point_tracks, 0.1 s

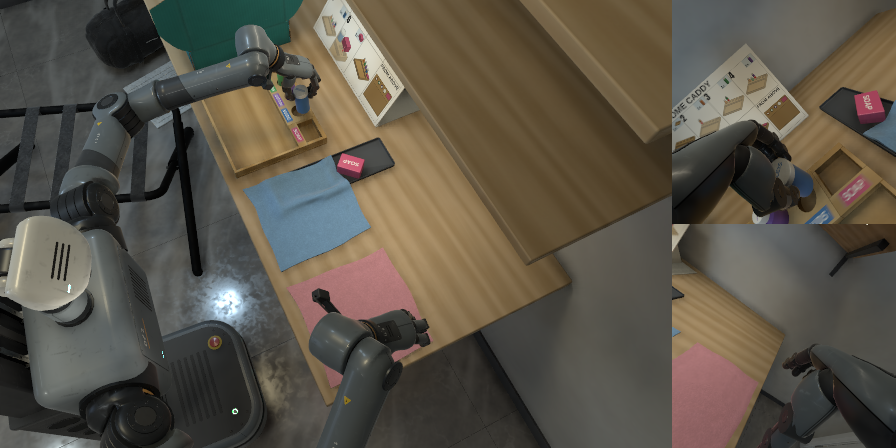R 92 207 949, -2 43 90, 93 -32 18, 96, tips 17 -13 122, 29 106 123, 6 107 125, -18 107 121. L -92 -346 1371, -2 43 90, -94 31 -17, 31, tips 17 -22 123, 26 -69 125, 6 -71 124, -13 -42 57. Base. Camera 1207, 2 -43 -90
0: (392.8, 318.7, 0.840)
1: (355.7, 347.4, 0.939)
2: (413.3, 324.6, 0.959)
3: (0.017, -0.013, 0.122)
4: (0.029, 0.106, 0.123)
5: (0.006, 0.107, 0.125)
6: (-0.018, 0.107, 0.121)
10: (298.0, 60.5, 1.263)
11: (291.0, 95.5, 1.367)
12: (309.3, 90.3, 1.376)
13: (0.017, -0.022, 0.123)
14: (0.026, -0.069, 0.125)
15: (0.006, -0.071, 0.124)
16: (-0.013, -0.042, 0.057)
base: (0.000, 0.000, 0.000)

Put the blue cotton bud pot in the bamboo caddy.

0: (392.9, 318.8, 0.841)
1: (355.9, 347.5, 0.939)
2: (413.5, 324.7, 0.959)
10: (293.0, 59.6, 1.273)
11: (288.9, 93.6, 1.379)
12: (302.1, 90.3, 1.384)
13: (0.017, -0.031, 0.122)
14: (0.026, -0.065, 0.124)
15: (0.006, -0.066, 0.123)
